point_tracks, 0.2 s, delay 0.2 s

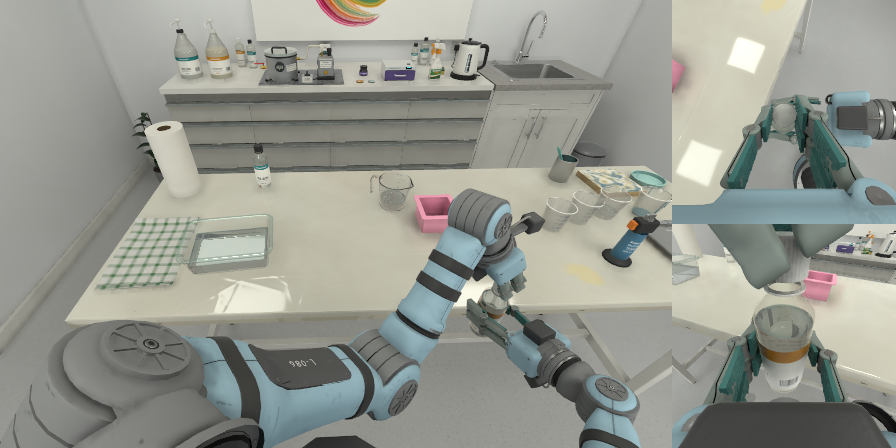R 310 172 651, -32 -37 87, 93 -27 23, 49. L 304 103 576, 51 49 71, 37 61 -70, 28. Camera 647, 0 -76 -65
0: (536.7, 348.1, 0.546)
1: (471.6, 312.0, 0.643)
2: (499.3, 300.9, 0.659)
10: (491.4, 251.6, 0.491)
11: (512.2, 289.5, 0.560)
12: (492.8, 270.3, 0.593)

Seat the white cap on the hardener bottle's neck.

0: (537.2, 348.3, 0.545)
1: (474.0, 311.1, 0.643)
2: (497.9, 301.4, 0.656)
10: (492.8, 251.7, 0.492)
11: (515.4, 293.7, 0.555)
12: (489.7, 268.0, 0.599)
